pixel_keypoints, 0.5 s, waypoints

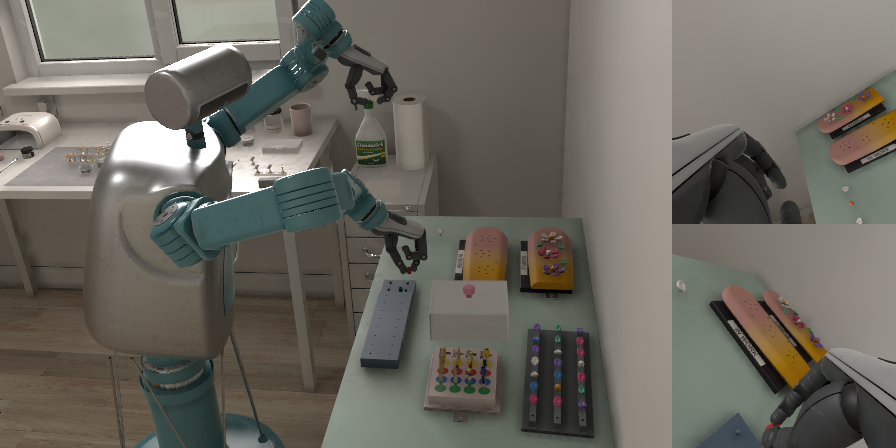R 149 87 1605, 15 88 45, 99 -16 -2, 0, tips 15 35 124, 16 55 125, 7 44 71. L 78 -253 1685, 9 89 45, -99 12 -4, 7, tips 18 -31 106, 18 -63 108, 7 -43 74. Base. Camera 879, -9 -89 -45

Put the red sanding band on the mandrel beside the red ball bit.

R584494436586578438595574440t500503500i500497499m500500500 L531240500t500500500i501500500m500500500 B500500500
